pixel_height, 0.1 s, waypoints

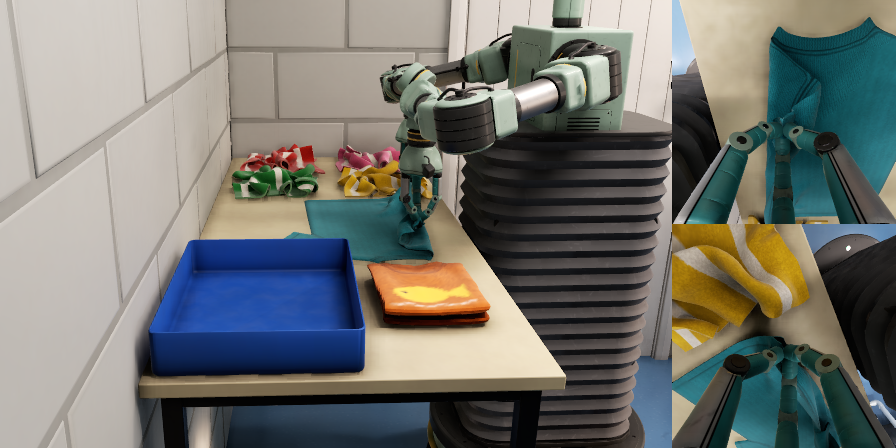R 199 434 1703, 0 100 0, 55 0 -84, 0, tips 0 -8 147, 8 3 147, 1 7 143. L 180 440 1409, 0 100 0, -83 0 -55, 1, tips 0 7 148, 7 -5 148, -7 -6 148. Base. Camera 506, 0 31 95, 100 -1 0

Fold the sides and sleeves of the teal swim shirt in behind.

R411175071500500500547t500534474i461480460m528476467 L428192112500480500553t500463471i460524457m539524457 B500500500
